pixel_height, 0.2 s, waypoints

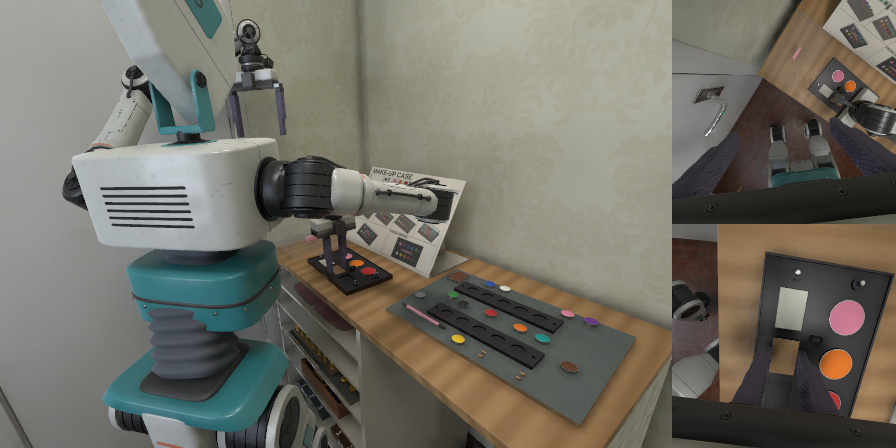R -29 455 891, 0 100 0, 87 0 50, 35. L -227 44 997, 0 100 0, 97 0 -25, 128. Base. Camera 480, -2 33 94, 100 7 0

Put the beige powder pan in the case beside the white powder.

R335266025500500500515 B500500500
